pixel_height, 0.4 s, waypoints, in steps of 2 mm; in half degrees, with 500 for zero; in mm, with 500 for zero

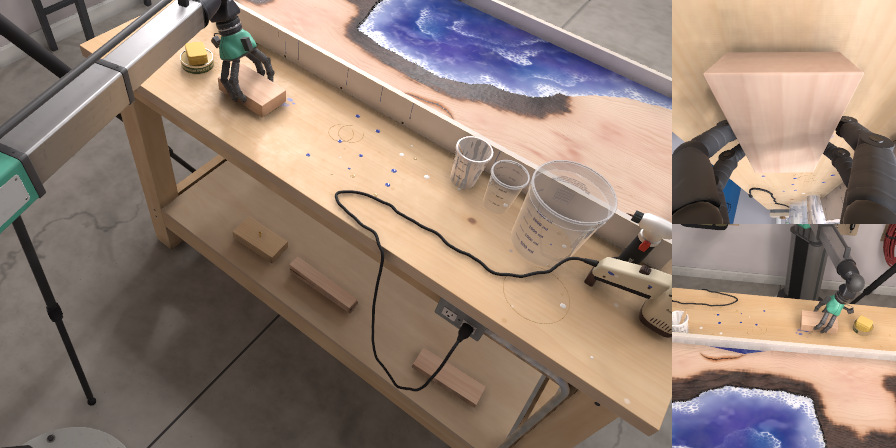R -141 919 1155, 33 91 -26, 62 0 79, 83, tips 19 -49 147, 18 50 147, -18 49 147, -18 -50 147. Camera 1870, 7 79 61, 100 -9 0

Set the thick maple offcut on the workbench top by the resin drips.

R251089473500500500485t499522498i500469495m501467495r501535494
